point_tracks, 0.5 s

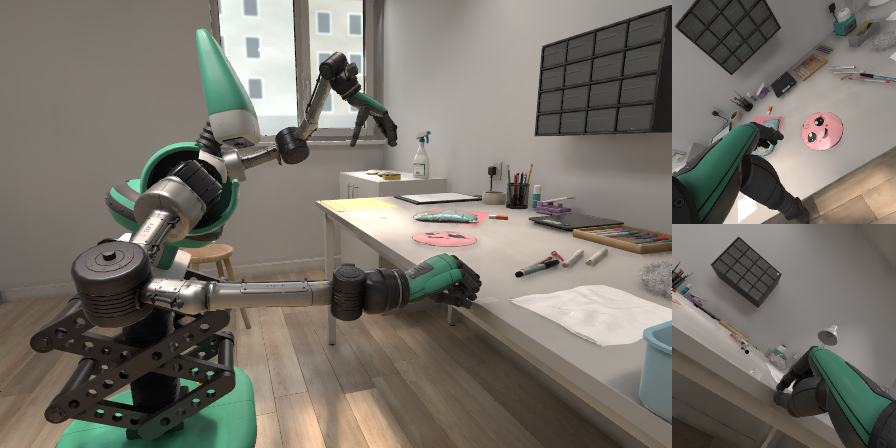R 223 125 652, 76 56 34, 59 -80 0, 0, tips 15 39 125, 16 53 126, 7 43 74, -10 40 66, -22 39 59. L 102 -222 1045, 2 98 20, -96 7 -25, 96, tips 15 12 123, 21 -106 124, 4 -106 125, -13 -107 122, -28 -104 102. Camera 1009, -2 -98 -20
0: (418.3, 259.3, 0.611)
1: (463.3, 301.5, 0.652)
2: (470.3, 292.0, 0.652)
3: (0.015, 0.039, 0.125)
4: (0.016, 0.053, 0.126)
5: (0.007, 0.043, 0.074)
6: (-0.010, 0.040, 0.066)
7: (-0.022, 0.039, 0.059)
10: (372.6, 95.1, 1.020)
11: (352.3, 141.7, 1.030)
12: (392.4, 140.9, 1.059)
13: (0.015, 0.012, 0.123)
14: (0.021, -0.106, 0.124)
15: (0.004, -0.106, 0.125)
16: (-0.013, -0.107, 0.122)
17: (-0.028, -0.104, 0.102)

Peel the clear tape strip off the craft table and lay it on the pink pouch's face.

0: (421.9, 253.3, 0.610)
1: (464.4, 298.4, 0.650)
2: (471.8, 289.2, 0.650)
3: (0.015, 0.039, 0.124)
4: (0.017, 0.050, 0.125)
5: (0.007, 0.043, 0.073)
6: (-0.010, 0.040, 0.065)
7: (-0.021, 0.039, 0.058)
10: (372.6, 95.1, 1.020)
11: (352.3, 141.8, 1.030)
12: (392.5, 140.9, 1.059)
